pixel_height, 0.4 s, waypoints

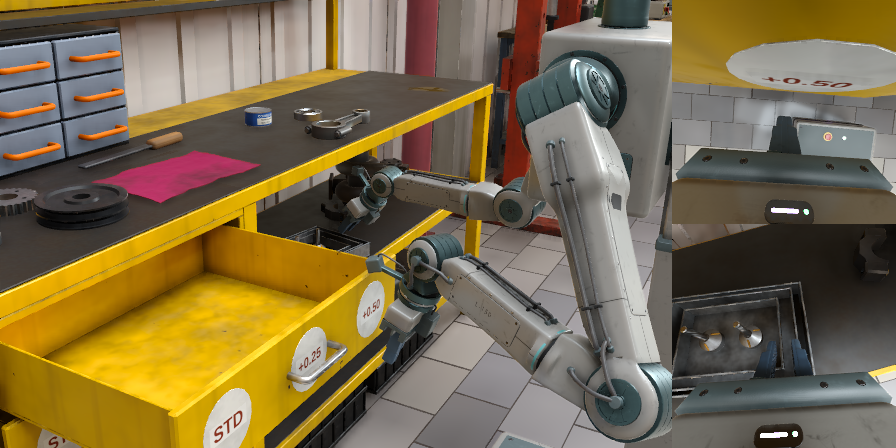R 31 732 1947, -50 76 42, 67 2 74, 20. L 96 658 1134, -29 94 17, 52 0 86, 0. Camera 816, 0 35 94, 100 0 0

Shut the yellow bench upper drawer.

R381232089502502499524 L390354158
